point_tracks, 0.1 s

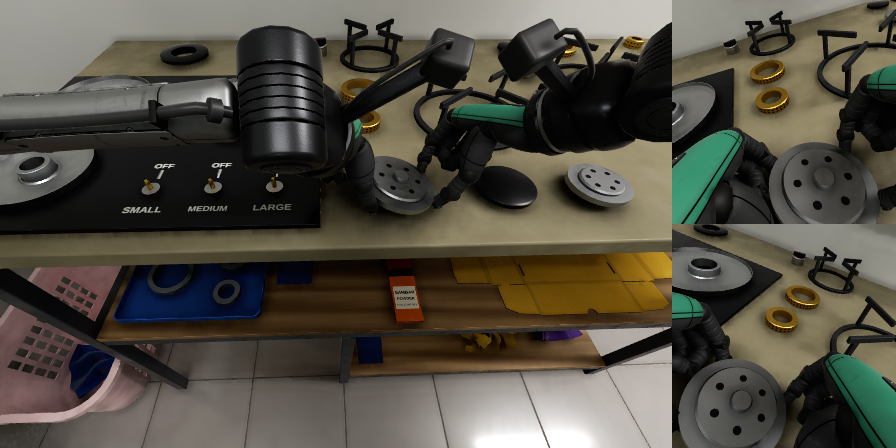R 122 -56 386, -39 62 68, -14 -77 63, 28, tips 11 17 124, 14 77 125, 6 43 74, -10 40 66, -21 39 59. L 42 -47 382, 38 54 75, 14 77 -63, 28, tips 12 -17 124, 15 -77 126, 6 -43 74, -10 -40 66, -22 -39 59. Base. Camera 283, 1 -63 -77
0: (499.7, 95.9, 0.305)
1: (435.6, 193.4, 0.371)
2: (423.1, 168.2, 0.401)
3: (0.011, 0.017, 0.124)
4: (0.014, 0.077, 0.125)
5: (0.006, 0.043, 0.074)
6: (-0.010, 0.040, 0.066)
7: (-0.021, 0.039, 0.059)
10: (331.4, 109.0, 0.292)
11: (371.5, 200.2, 0.366)
12: (363.8, 174.3, 0.397)
13: (0.012, -0.017, 0.124)
14: (0.015, -0.077, 0.126)
15: (0.006, -0.043, 0.074)
16: (-0.010, -0.040, 0.066)
17: (-0.022, -0.039, 0.059)
base: (0.000, 0.000, 0.000)

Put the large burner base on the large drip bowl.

0: (500.4, 91.6, 0.301)
1: (433.1, 186.7, 0.371)
2: (424.4, 169.2, 0.392)
3: (0.016, 0.019, 0.124)
4: (0.015, 0.074, 0.125)
5: (0.006, 0.043, 0.073)
6: (-0.010, 0.041, 0.065)
7: (-0.021, 0.039, 0.058)
10: (333.5, 104.4, 0.288)
11: (372.2, 193.1, 0.368)
12: (366.8, 175.2, 0.389)
13: (0.016, -0.020, 0.124)
14: (0.015, -0.073, 0.126)
15: (0.006, -0.043, 0.072)
16: (-0.010, -0.041, 0.064)
17: (-0.021, -0.039, 0.059)
